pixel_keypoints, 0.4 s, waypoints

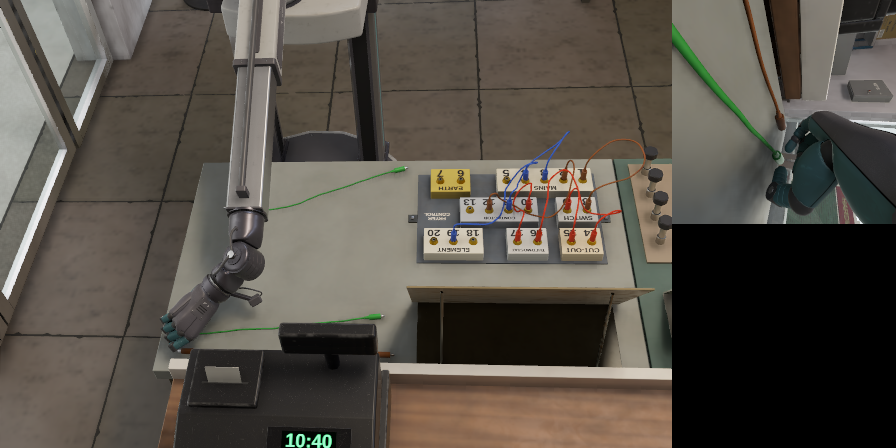R -345 231 1788, -66 35 67, -32 67 -67, 8, tips 18 29 104, 18 67 105, 6 36 87, -9 31 78, -18 32 71. Base. Camera 1484, -9 -64 -76

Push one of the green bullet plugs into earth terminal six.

R370643503342656505334673503t500500500i500500500m500500500r500500499l500500501 B500500500
